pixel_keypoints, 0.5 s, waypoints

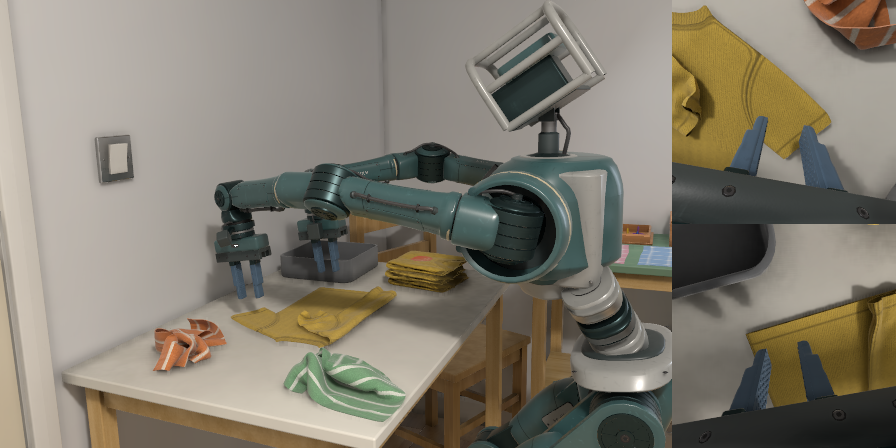R -18 103 1576, 16 98 13, 88 -8 -47, 29. L -183 145 1390, 16 98 12, -88 9 46, 34. Base. Camera 1237, -4 -98 -19

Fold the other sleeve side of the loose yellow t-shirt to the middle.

R483510505477580509494582510 L399543505394622509412625512 B500500500
